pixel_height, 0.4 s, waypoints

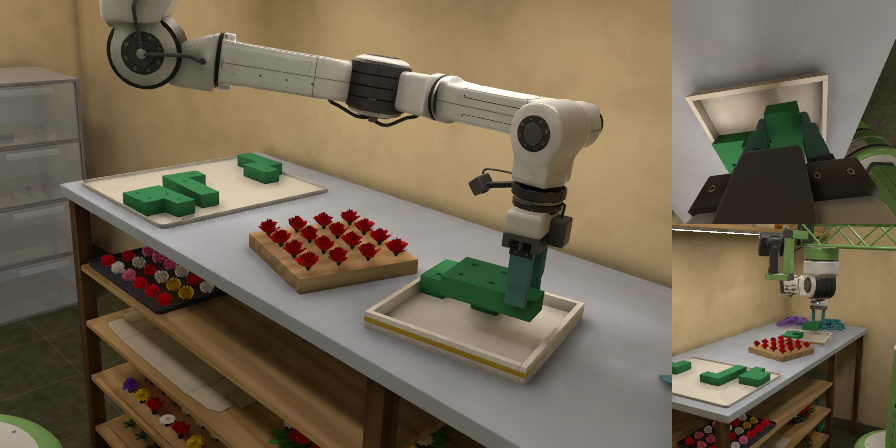R 275 388 858, -1 100 1, -55 0 -83, 44. Base. Camera 484, 1 33 94, 100 -4 0

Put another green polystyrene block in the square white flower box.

R526302081500503500497 B500500500
